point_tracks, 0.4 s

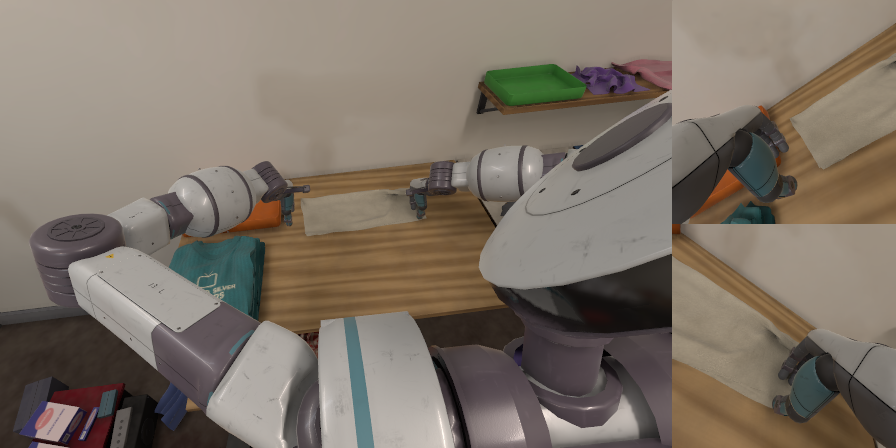R 293 -51 1240, 7 71 70, -11 -69 72, 28, tips 22 33 153, 30 82 154, 5 82 154. L -154 -32 1132, 7 71 70, 10 69 -72, 44, tips 21 -26 153, 30 -90 155, 6 -90 154. Base. Camera 1660, -6 -71 -71
0: (420.1, 182.2, 1.157)
1: (418.7, 213.4, 1.223)
2: (414.9, 204.4, 1.258)
3: (0.022, 0.033, 0.153)
4: (0.030, 0.082, 0.154)
5: (0.005, 0.082, 0.154)
10: (281.5, 184.1, 1.048)
11: (287.9, 219.8, 1.109)
12: (287.9, 206.7, 1.155)
13: (0.021, -0.026, 0.153)
14: (0.030, -0.090, 0.155)
15: (0.006, -0.090, 0.154)
base: (0.000, 0.000, 0.000)

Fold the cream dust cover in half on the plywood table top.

0: (420.5, 183.4, 1.154)
1: (418.6, 213.4, 1.224)
2: (415.7, 206.6, 1.251)
3: (0.021, 0.039, 0.153)
4: (0.030, 0.076, 0.154)
5: (0.005, 0.075, 0.154)
10: (281.5, 184.0, 1.048)
11: (287.9, 219.8, 1.109)
12: (287.9, 206.7, 1.155)
14: (0.030, -0.091, 0.155)
15: (0.006, -0.091, 0.154)
